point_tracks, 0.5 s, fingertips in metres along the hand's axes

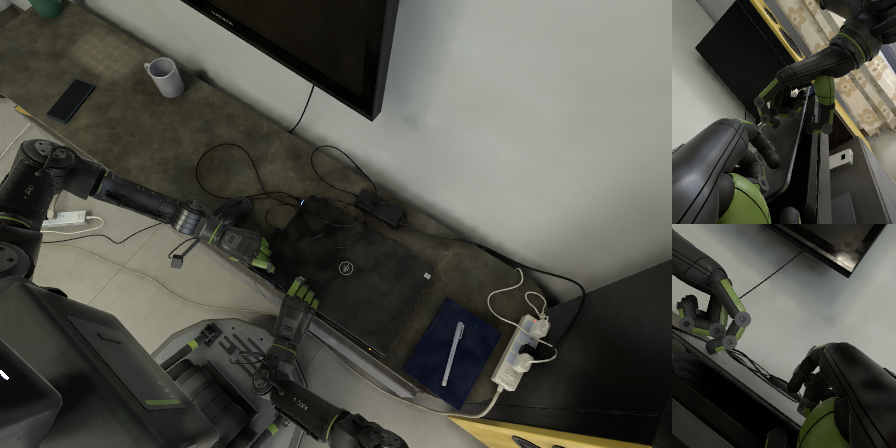R -84 161 1006, 24 -42 88, 21 -86 -46, 23, tips 19 21 105, 17 74 108, 6 44 74, -10 40 66, -21 39 59. L -178 113 1037, 50 54 68, -76 -11 64, 24, tips 16 -20 106, 16 -75 107, 6 -44 69, -10 -41 61, -21 -40 56. Camera 1029, 0 -38 -93
0: (282.9, 320.4, 0.900)
1: (298.7, 296.5, 1.016)
2: (301.7, 282.5, 0.996)
3 thumb: (0.019, 0.021, 0.105)
4 index: (0.017, 0.074, 0.108)
5 middle: (0.006, 0.044, 0.074)
6 ring: (-0.010, 0.040, 0.066)
7 little: (-0.021, 0.039, 0.059)
10: (231.6, 244.4, 0.956)
11: (258.1, 266.9, 1.051)
12: (269.6, 270.1, 1.023)
13 thumb: (0.016, -0.020, 0.106)
14 index: (0.016, -0.075, 0.107)
15 middle: (0.006, -0.044, 0.069)
16 ring: (-0.010, -0.041, 0.061)
17 little: (-0.021, -0.040, 0.056)

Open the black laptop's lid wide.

0: (275.0, 314.6, 0.905)
1: (291.5, 291.9, 1.021)
2: (294.5, 277.3, 1.000)
3 thumb: (0.017, 0.019, 0.107)
4 index: (0.017, 0.074, 0.107)
10: (231.7, 244.7, 0.957)
11: (258.5, 267.2, 1.052)
12: (269.0, 270.1, 1.027)
13 thumb: (0.016, -0.021, 0.106)
14 index: (0.016, -0.071, 0.107)
16 ring: (-0.011, -0.041, 0.060)
